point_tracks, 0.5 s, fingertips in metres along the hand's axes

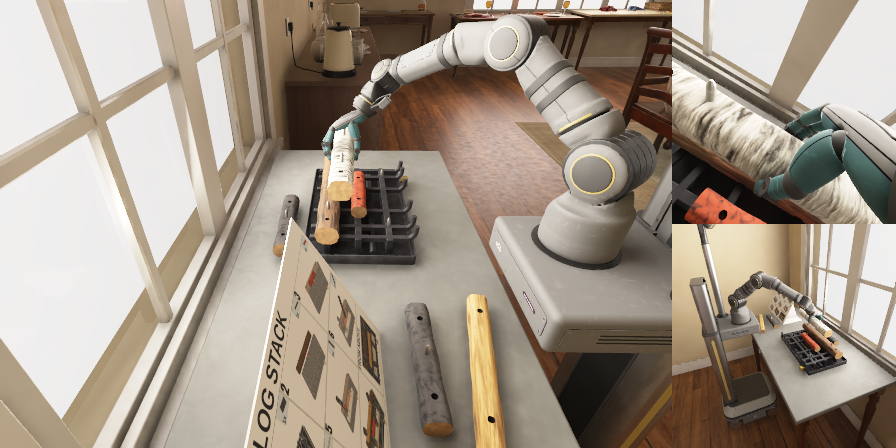R 16 -170 963, -1 97 24, -100 -2 4, 49, tips 12 8 105, 17 69 105, 3 69 106. Base. Camera 1373, -1 -83 -56
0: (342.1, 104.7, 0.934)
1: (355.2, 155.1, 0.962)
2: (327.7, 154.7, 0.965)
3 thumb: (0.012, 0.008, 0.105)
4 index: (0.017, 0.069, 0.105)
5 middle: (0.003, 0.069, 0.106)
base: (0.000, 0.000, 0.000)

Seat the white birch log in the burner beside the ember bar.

0: (383.8, 118.6, 0.992)
1: (392.5, 165.6, 1.020)
2: (372.1, 165.5, 1.022)
3 thumb: (0.014, 0.030, 0.101)
4 index: (0.017, 0.055, 0.103)
5 middle: (0.003, 0.061, 0.104)
